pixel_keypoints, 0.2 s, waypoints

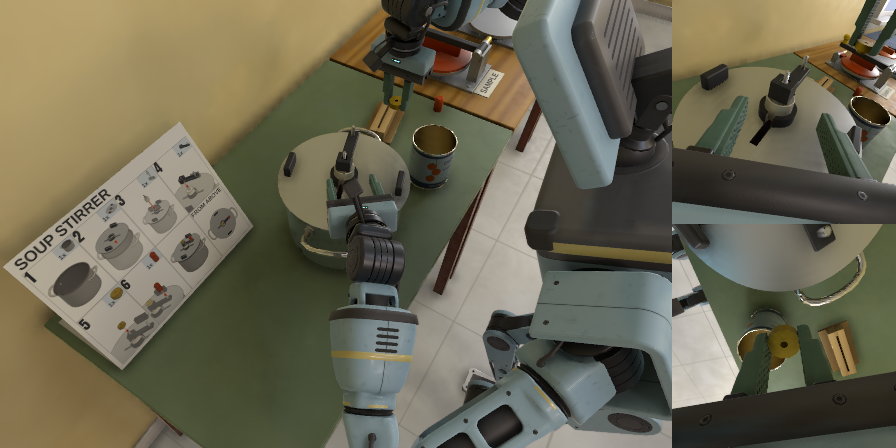R 121 -247 975, 0 60 80, -85 -42 31, 27. L 29 -72 885, -14 -61 78, 99 -12 9, 68. Base. Camera 906, 0 -59 -80

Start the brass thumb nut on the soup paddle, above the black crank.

R548252468547334476538330466 L527500500
